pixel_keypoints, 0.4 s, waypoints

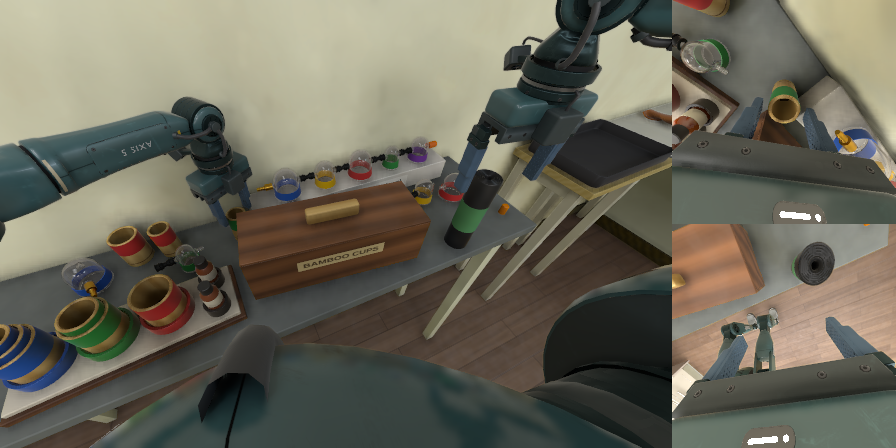R 243 -71 392, 0 68 73, 97 -18 17, 110. L -224 -28 582, 0 68 74, 54 -62 57, 57. Base. Camera 493, 0 -68 -74

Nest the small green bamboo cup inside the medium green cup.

R707302500622437500697419500 L381414503408470493389493513 B500500500
